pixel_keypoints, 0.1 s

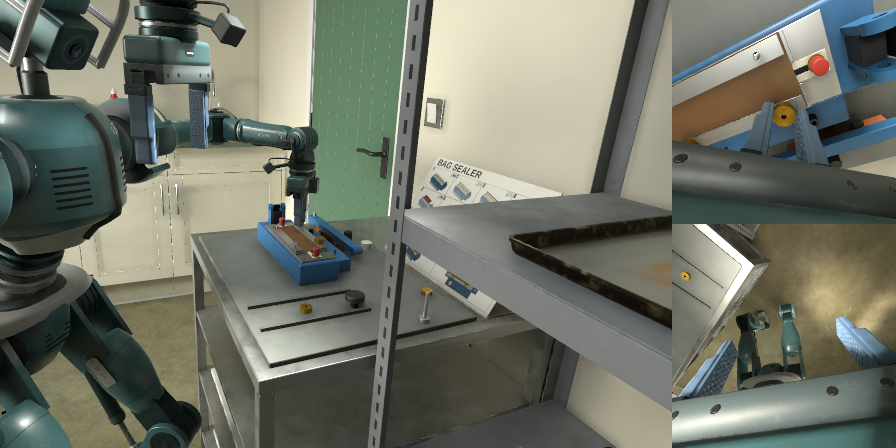R -195 -96 566, -5 95 31, -20 30 -93, 110. L -95 -13 1222, -6 95 31, 19 -29 94, 24. Base. Camera 481, 5 -95 -31

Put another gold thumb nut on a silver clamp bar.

R334224500 L465424500465490490462492509 B500500500
